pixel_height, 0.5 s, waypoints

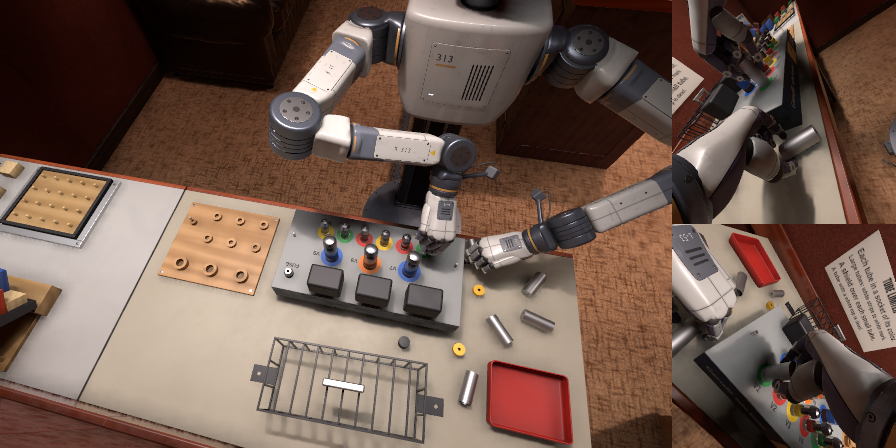R 185 751 351, -23 97 -4, 4 -3 -100, 11, tips 14 29 124, 15 65 125, 6 45 62, -10 43 56, -22 42 51. L 327 843 344, -17 99 -1, 98 17 7, 23, tips 15 -21 125, 15 -73 126, 6 -44 74, -10 -40 66, -21 -39 60. Base. Camera 854, -4 88 47, 100 4 0

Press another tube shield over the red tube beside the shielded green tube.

R426245081500500500489t501511497i501490497m500500501r500500500l501500501 L477259011500500500499t500500500i500500500m500500500r500500500l500500500 B500500500
